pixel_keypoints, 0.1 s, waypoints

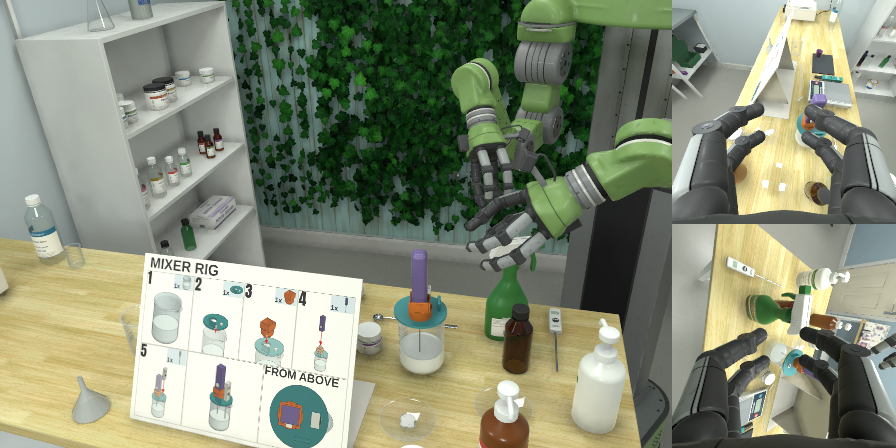R 313 -52 1117, 10 97 -22, -3 -21 -98, 35, tips 18 -26 147, 18 26 147, -18 26 147, -18 -26 147. L 220 29 854, -76 49 42, 18 -47 86, 44, tips 18 30 147, 18 -30 146, -18 -31 147, -18 30 147. Base. Camera 769, -7 -88 -47

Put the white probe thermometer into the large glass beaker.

R695440524686528524707525539i500500500m500500500r500500500 L716468501642510503644545498t500500500i500500500m500500500r500501500 B500500500
